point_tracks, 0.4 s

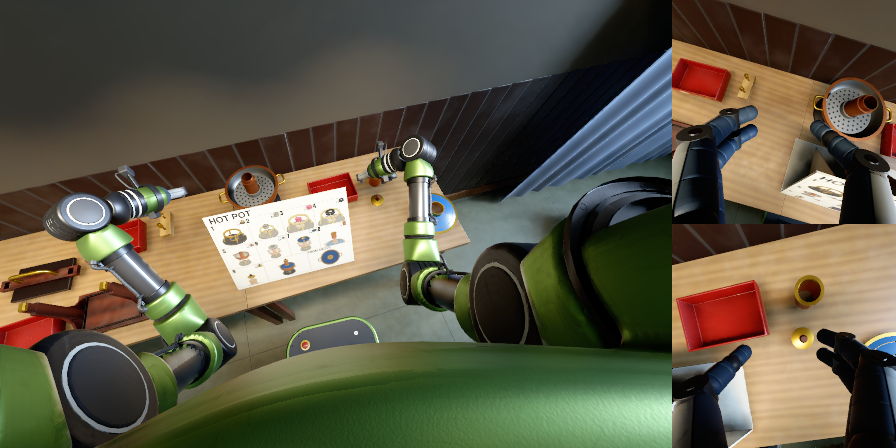R 132 -160 903, -8 10 99, 98 -16 10, 72, tips 0 -45 146, 12 44 147, -12 44 147. L -453 -62 683, -27 -9 96, 88 -43 20, 58, tips 0 38 146, 12 -37 147, -12 -37 147. Base. Camera 907, 0 -44 -90
0: (381.5, 166.8, 0.784)
1: (359.9, 179.4, 0.898)
2: (385.1, 175.6, 0.907)
3: (0.000, -0.045, 0.146)
4: (0.012, 0.044, 0.147)
5: (-0.012, 0.044, 0.147)
10: (144.8, 200.0, 0.568)
11: (179.6, 193.9, 0.691)
12: (149.8, 205.8, 0.675)
13: (0.000, 0.038, 0.146)
14: (0.012, -0.037, 0.147)
15: (-0.012, -0.037, 0.147)
base: (0.000, 0.000, 0.000)

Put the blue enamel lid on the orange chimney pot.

0: (413.6, 177.8, 0.801)
1: (390.0, 186.7, 0.919)
2: (415.5, 185.8, 0.921)
10: (144.9, 200.0, 0.568)
11: (179.5, 193.9, 0.691)
12: (149.8, 205.7, 0.675)
13: (0.000, 0.038, 0.145)
